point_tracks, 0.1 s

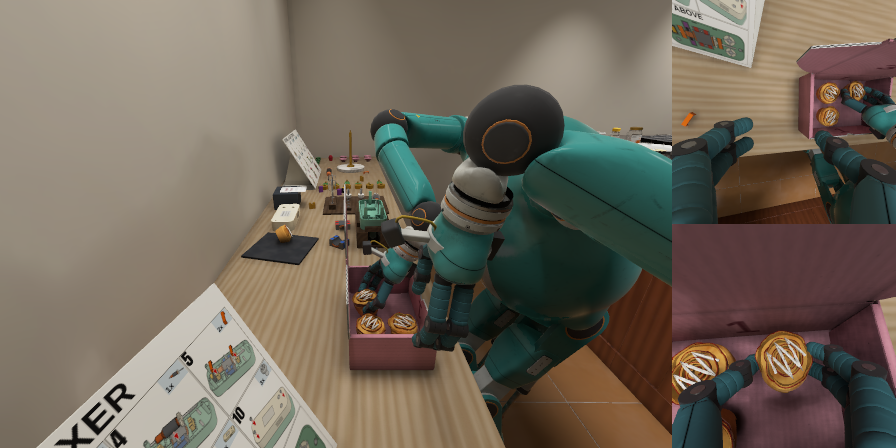R 72 171 695, -47 76 44, 7 -47 88, 45, tips 0 -32 146, 12 30 147, -12 30 147. L 114 110 391, -13 80 59, 7 -59 81, 66, tips 0 42 146, 12 -41 147, -12 -41 147. Base. Camera 479, -3 -92 -40
0: (395.9, 260.6, 0.642)
1: (367.0, 307.9, 0.666)
2: (366.3, 288.5, 0.723)
3: (0.000, -0.032, 0.146)
4: (0.012, 0.030, 0.147)
5: (-0.012, 0.030, 0.147)
10: (458.2, 236.9, 0.320)
11: (418.4, 283.8, 0.425)
12: (429.2, 338.3, 0.356)
13: (0.000, 0.042, 0.146)
14: (0.012, -0.041, 0.147)
15: (-0.012, -0.041, 0.147)
base: (0.000, 0.000, 0.000)

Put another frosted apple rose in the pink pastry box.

0: (395.8, 262.6, 0.644)
1: (366.9, 309.3, 0.669)
2: (366.3, 290.6, 0.724)
3: (0.000, -0.030, 0.146)
5: (-0.012, 0.028, 0.147)
10: (458.2, 236.9, 0.320)
11: (418.4, 283.7, 0.426)
12: (429.2, 338.4, 0.356)
